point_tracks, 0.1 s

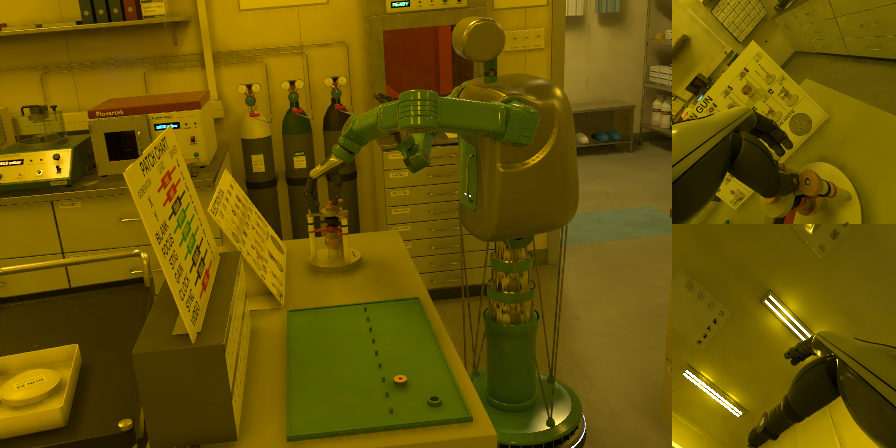R 116 -352 2177, -96 -26 -14, 29 -92 -28, 96, tips 15 -12 123, 21 106 124, 4 106 125. L -29 -63 1899, 8 95 31, 100 -7 -5, 33, tips 11 -23 124, 24 -72 125, 6 -72 125. Base. Camera 702, -8 -95 -31
0: (406.2, 123.9, 2.194)
1: (365.6, 130.6, 2.193)
2: (376.6, 96.0, 2.161)
3: (0.015, -0.012, 0.123)
4: (0.021, 0.106, 0.124)
5: (0.004, 0.106, 0.125)
10: (320.9, 158.8, 1.862)
11: (334.3, 199.8, 1.898)
12: (315.3, 201.2, 1.900)
13: (0.011, -0.023, 0.124)
14: (0.024, -0.072, 0.125)
15: (0.006, -0.072, 0.125)
base: (0.000, 0.000, 0.000)

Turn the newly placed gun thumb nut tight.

0: (406.2, 123.9, 2.195)
1: (365.7, 130.7, 2.193)
2: (376.6, 96.0, 2.161)
10: (320.2, 157.7, 1.875)
11: (332.9, 198.5, 1.911)
12: (315.1, 199.8, 1.914)
13: (0.016, -0.026, 0.124)
